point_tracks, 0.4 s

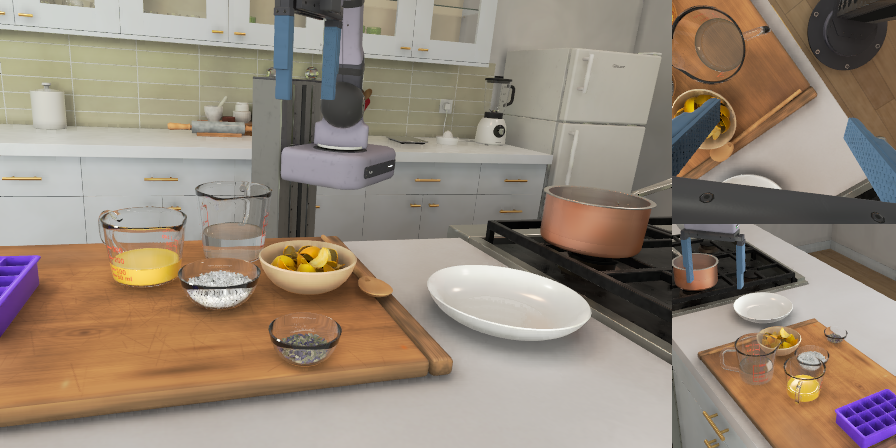R -47 -216 824, -6 96 27, 48 -21 85, 128. Camera 303, 6 -96 -27
0: (310.0, 12.5, 0.791)
1: (280.8, 90.8, 0.761)
2: (328.5, 91.7, 0.887)

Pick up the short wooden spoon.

0: (309.4, 19.4, 0.794)
1: (285.8, 97.2, 0.770)
2: (328.4, 98.1, 0.877)
